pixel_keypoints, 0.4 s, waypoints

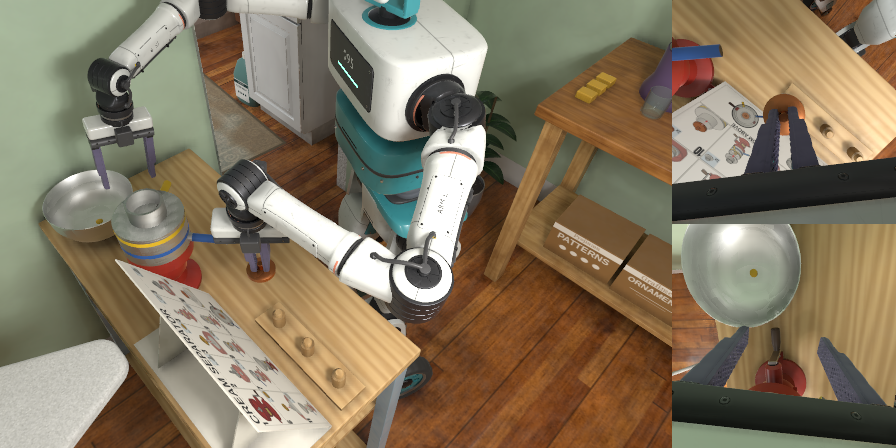R -478 -110 1169, -15 67 72, 84 -30 45, 92. L -148 78 989, -3 53 85, 100 -1 4, 12. Base. Camera 1001, 3 -67 -74

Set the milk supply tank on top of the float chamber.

R287377576269439577318432561 L359446481376501483365502482 B500500500
